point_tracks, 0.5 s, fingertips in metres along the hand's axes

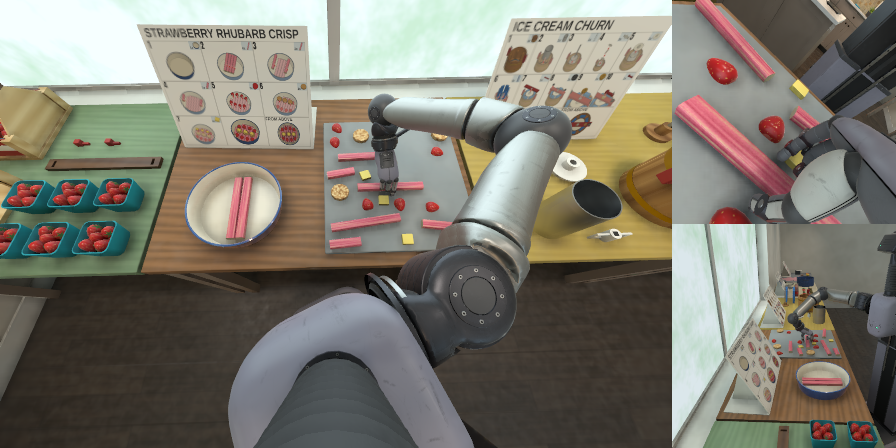R 156 -112 647, 17 38 91, 4 92 -39, 25, tips 12 14 105, 13 65 106, 6 37 62, -8 34 55. Base. Head -26 67. Camera 580, 0 -39 -92
0: (391.5, 157.6, 0.537)
1: (388.0, 177.8, 0.655)
2: (390.0, 191.1, 0.638)
3 thumb: (0.012, 0.014, 0.105)
4 index: (0.013, 0.065, 0.106)
5 middle: (0.006, 0.037, 0.062)
6 ring: (-0.008, 0.034, 0.055)
base: (0.000, 0.000, 0.000)
head: (-0.454, 1.169)

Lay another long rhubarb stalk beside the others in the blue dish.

0: (392.0, 158.0, 0.538)
1: (388.5, 179.4, 0.654)
2: (390.2, 189.9, 0.640)
3 thumb: (0.012, 0.021, 0.105)
4 index: (0.013, 0.059, 0.106)
5 middle: (0.005, 0.037, 0.062)
head: (-0.454, 1.167)
